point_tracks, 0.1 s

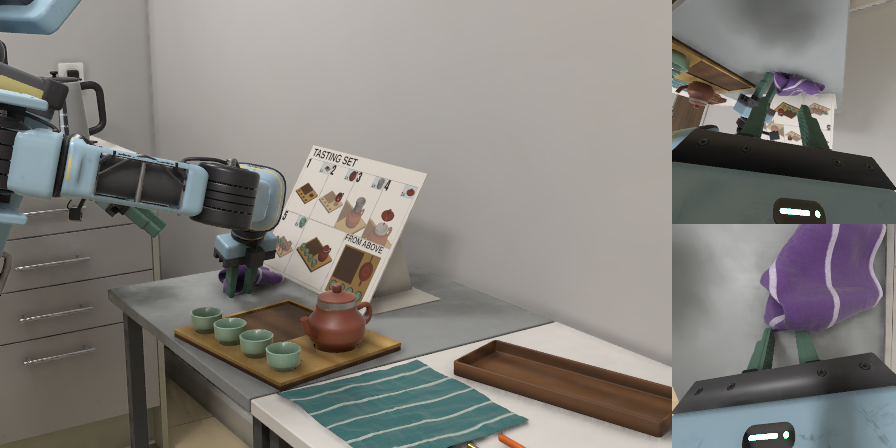R -189 126 1840, -18 85 50, 81 -15 56, 28. L -353 6 1848, 75 65 13, 4 -24 97, 42. Base. Camera 579, 0 -97 -24
0: (246.5, 235.8, 1.781)
1: (227.5, 289.9, 1.827)
2: (249.0, 285.1, 1.854)
10: (107.7, 185.9, 1.833)
11: (158.7, 222.4, 1.878)
12: (151.5, 229.9, 1.818)
base: (0.000, 0.000, 0.000)

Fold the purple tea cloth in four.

0: (248.1, 239.8, 1.775)
1: (228.4, 291.1, 1.828)
2: (247.4, 286.9, 1.852)
10: (108.1, 186.0, 1.833)
11: (159.0, 222.5, 1.878)
12: (151.8, 230.0, 1.818)
